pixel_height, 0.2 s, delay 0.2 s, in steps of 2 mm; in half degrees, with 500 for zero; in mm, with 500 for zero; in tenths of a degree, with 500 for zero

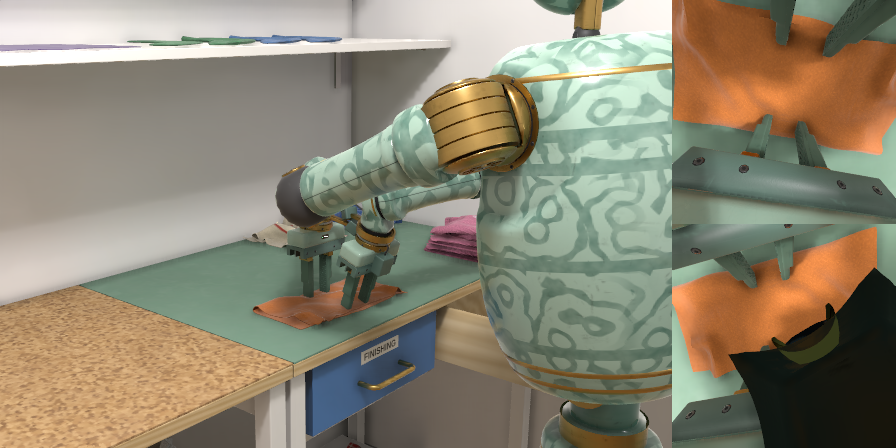R 37 492 1409, -23 95 23, 69 -1 72, 36. L -37 496 1480, 0 100 -1, -69 0 -72, 33. Base. Camera 1312, 0 24 97, 100 0 0

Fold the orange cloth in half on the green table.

R355297410 L316287408500500500503 B500500500
